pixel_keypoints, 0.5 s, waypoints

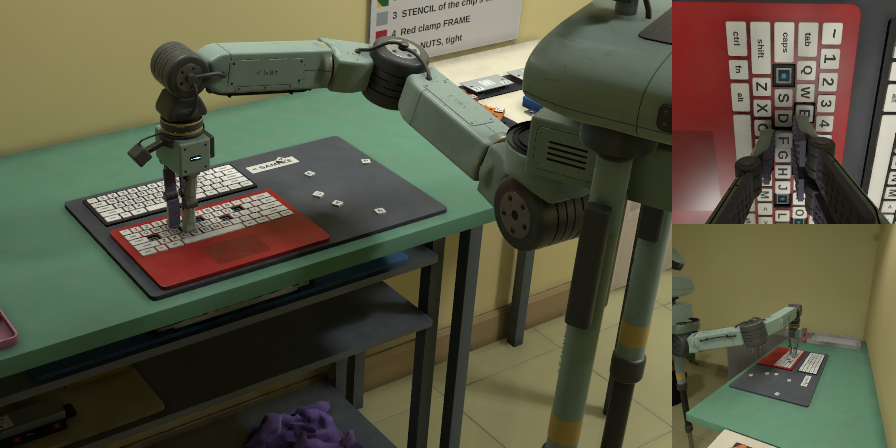R -236 -10 1749, -3 88 48, -56 -42 72, 14. Base. Camera 877, 3 -88 -48

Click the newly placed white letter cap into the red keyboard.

R347385500356499497342480503 B500500500
